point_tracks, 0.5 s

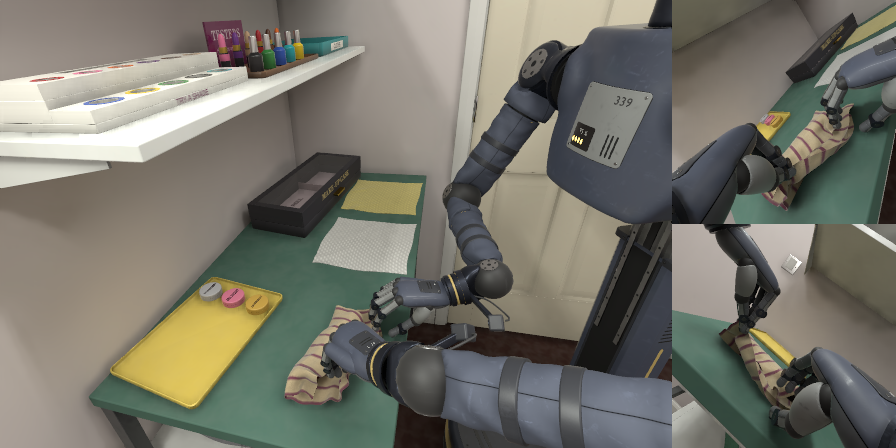R 98 204 705, -55 73 41, -84 -46 -30, 26, tips 15 26 124, 21 67 126, 4 67 125, -12 68 122, -27 69 110. L 27 233 596, -15 68 71, 57 65 -50, 0, tips 13 -47 124, 21 -47 124, 4 -48 126, -13 -47 122, -28 -49 109. Base. Camera 1021, -6 -86 -50
0: (424.3, 286.5, 0.657)
1: (393.9, 331.0, 0.712)
2: (375.3, 322.1, 0.698)
3: (0.015, 0.026, 0.124)
4: (0.021, 0.067, 0.126)
5: (0.004, 0.067, 0.125)
6: (-0.012, 0.068, 0.122)
7: (-0.027, 0.069, 0.110)
10: (366.2, 328.5, 0.510)
11: (354.6, 367.7, 0.591)
12: (347.5, 357.6, 0.601)
13: (0.013, -0.047, 0.124)
14: (0.021, -0.047, 0.124)
15: (0.004, -0.048, 0.126)
16: (-0.013, -0.047, 0.122)
17: (-0.028, -0.049, 0.109)
base: (0.000, 0.000, 0.000)

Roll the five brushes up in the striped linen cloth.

0: (417.1, 298.4, 0.634)
1: (385.1, 343.4, 0.688)
2: (365.9, 334.3, 0.673)
7: (-0.027, 0.070, 0.110)
10: (366.3, 328.5, 0.510)
11: (354.6, 367.7, 0.591)
12: (347.5, 357.5, 0.601)
13: (0.018, -0.075, 0.110)
14: (0.019, -0.032, 0.117)
15: (0.005, -0.038, 0.121)
16: (-0.013, -0.048, 0.122)
